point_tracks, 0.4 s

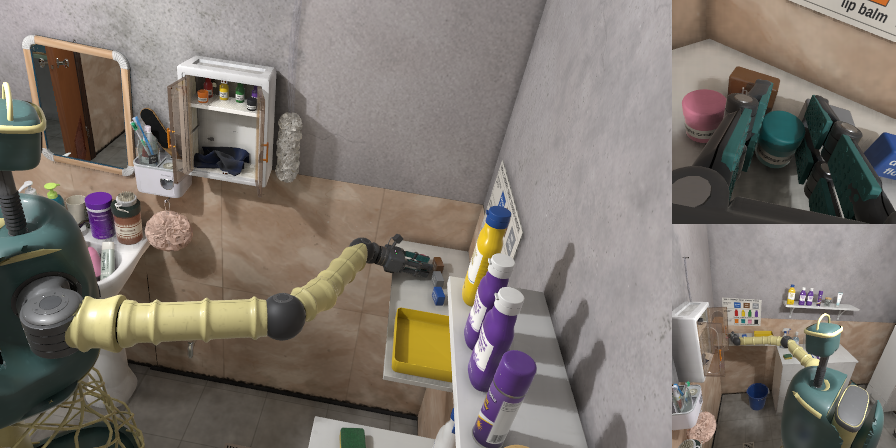R 296 142 1783, 93 24 29, 11 56 -82, 31. Base. Camera 2110, 11 -83 -55
0: (390.8, 257.3, 1.748)
1: (420.7, 260.4, 1.804)
2: (424.5, 269.9, 1.762)
base: (0.000, 0.000, 0.000)

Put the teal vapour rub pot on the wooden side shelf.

0: (389.9, 259.7, 1.754)
1: (419.8, 263.1, 1.808)
2: (423.3, 271.8, 1.770)
